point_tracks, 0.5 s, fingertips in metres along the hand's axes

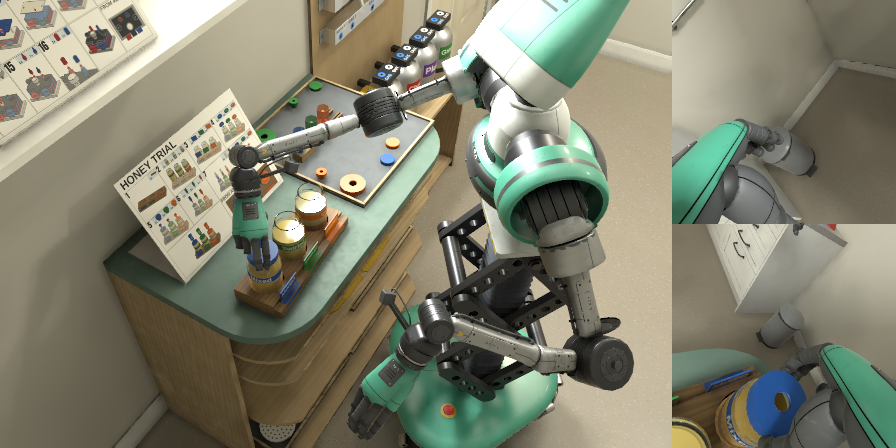R -169 60 1473, 0 67 74, 14 74 -66, 67, tips 15 9 124, 24 91 125, 7 91 125, -10 40 66, -21 39 60. L 77 333 1196, 1 68 74, 79 -45 41, 96, tips 15 12 123, 21 -106 124, 4 -106 125, -12 -107 122, -28 -104 102. Base. Camera 2083, -1 -67 -74
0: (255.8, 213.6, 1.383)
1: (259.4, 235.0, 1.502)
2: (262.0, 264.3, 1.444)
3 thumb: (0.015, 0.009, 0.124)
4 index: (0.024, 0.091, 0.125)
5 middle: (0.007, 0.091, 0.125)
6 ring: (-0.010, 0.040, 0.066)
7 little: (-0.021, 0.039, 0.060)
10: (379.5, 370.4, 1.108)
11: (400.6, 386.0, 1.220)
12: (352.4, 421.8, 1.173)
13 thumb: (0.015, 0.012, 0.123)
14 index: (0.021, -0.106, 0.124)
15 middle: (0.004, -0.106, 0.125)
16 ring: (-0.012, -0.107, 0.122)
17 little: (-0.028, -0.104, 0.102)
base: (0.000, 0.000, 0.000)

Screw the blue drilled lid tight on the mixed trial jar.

0: (255.3, 213.2, 1.383)
1: (262.6, 237.5, 1.495)
2: (258.0, 260.9, 1.450)
3 thumb: (0.017, 0.037, 0.120)
4 index: (0.023, 0.069, 0.124)
5 middle: (0.006, 0.071, 0.123)
6 ring: (-0.010, 0.040, 0.061)
7 little: (-0.020, 0.040, 0.055)
10: (379.5, 370.0, 1.108)
11: (400.7, 385.8, 1.220)
12: (352.4, 421.5, 1.173)
